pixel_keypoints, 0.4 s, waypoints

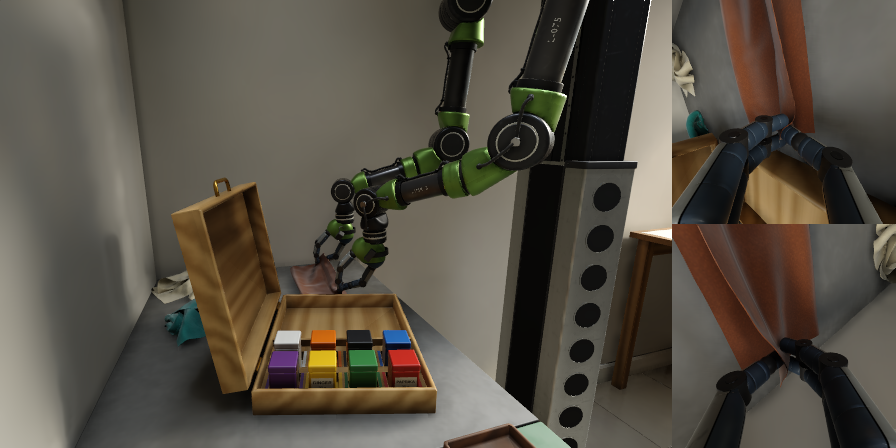R -52 113 1148, -58 80 16, -81 -57 -15, 0, tips 0 -4 146, 12 4 148, -12 6 147. L 18 160 926, -58 78 23, 81 58 7, 0, tips 0 3 145, 12 -4 147, -12 -3 146. Base. Camera 399, 0 -98 -22

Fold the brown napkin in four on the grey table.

R506510504488557504483552504t500518490i500484492m500487494 L534543505511599504505592505t500483491i500515492m500512494 B500500500
